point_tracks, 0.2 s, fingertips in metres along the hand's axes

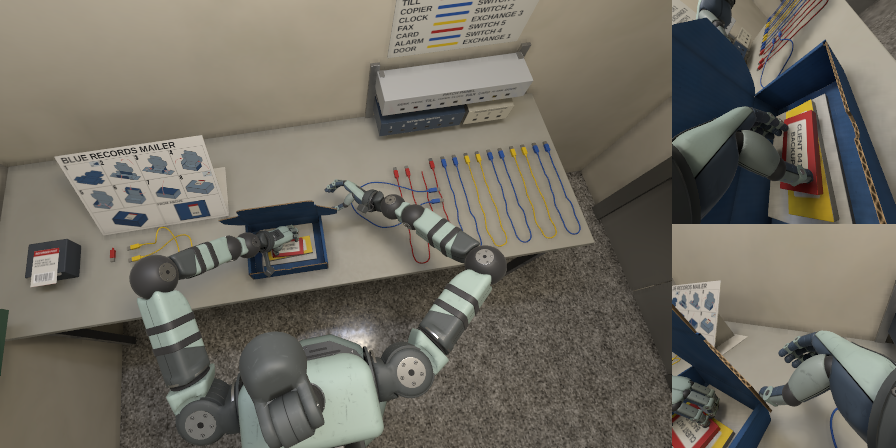R -14 -75 1177, -81 36 47, -24 -92 29, 49, tips 12 9 104, 18 71 106, 3 72 105, -10 73 102. L -157 69 1238, 1 35 94, -76 62 -22, 62, tips 12 -1 105, 17 -75 106, 3 -78 106, -10 -81 102. Base. Camera 2084, 0 -35 -94
0: (363.9, 181.9, 1.121)
1: (333.3, 208.6, 1.167)
2: (327.8, 187.9, 1.187)
3 thumb: (0.012, 0.009, 0.104)
4 index: (0.018, 0.071, 0.106)
5 middle: (0.003, 0.072, 0.105)
6 ring: (-0.010, 0.073, 0.102)
10: (280.1, 232.2, 1.126)
11: (275.5, 252.7, 1.229)
12: (295.7, 236.5, 1.247)
13 thumb: (0.012, -0.001, 0.105)
14 index: (0.017, -0.075, 0.106)
15 middle: (0.003, -0.078, 0.106)
16 ring: (-0.010, -0.081, 0.102)
base: (0.000, 0.000, 0.000)

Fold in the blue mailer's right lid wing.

0: (360.2, 190.5, 1.117)
1: (329.8, 217.5, 1.162)
2: (324.1, 195.8, 1.184)
3 thumb: (0.013, 0.007, 0.104)
4 index: (0.018, 0.070, 0.106)
6 ring: (-0.010, 0.072, 0.102)
10: (279.6, 233.9, 1.133)
11: (275.1, 254.2, 1.237)
12: (295.7, 237.6, 1.255)
13 thumb: (0.013, -0.001, 0.105)
14 index: (0.017, -0.078, 0.106)
15 middle: (0.003, -0.079, 0.105)
16 ring: (-0.010, -0.082, 0.102)
